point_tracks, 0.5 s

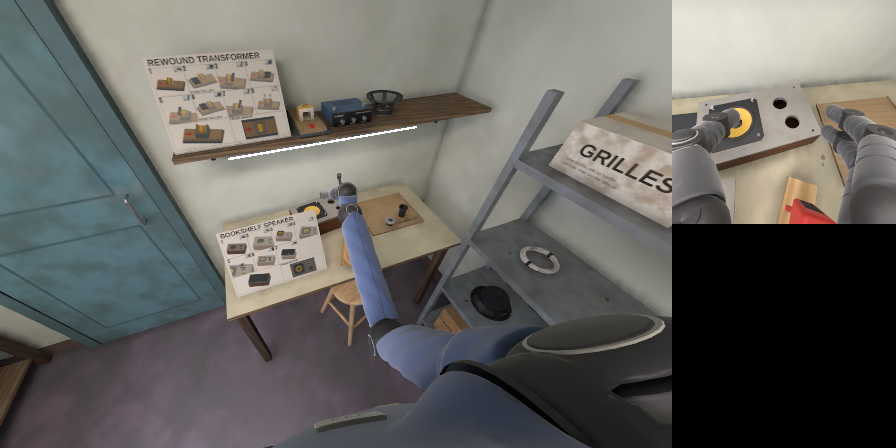R 6 -147 1168, -13 -10 99, 99 -11 12, 112, tips 0 -71 177, 15 64 178, -15 63 178. Base. Head -20 44. Camera 1753, 0 -71 -70
0: (340.0, 192.3, 1.050)
1: (322.9, 194.2, 1.160)
2: (349.4, 191.7, 1.176)
3: (0.000, -0.071, 0.177)
4: (0.015, 0.064, 0.178)
5: (-0.015, 0.063, 0.178)
base: (0.000, 0.000, 0.000)
head: (-0.346, 0.776)

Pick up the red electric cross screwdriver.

0: (347.6, 198.6, 1.014)
1: (334.3, 197.8, 1.131)
2: (355.9, 197.3, 1.135)
3: (0.000, -0.055, 0.177)
4: (0.015, 0.048, 0.178)
5: (-0.015, 0.048, 0.178)
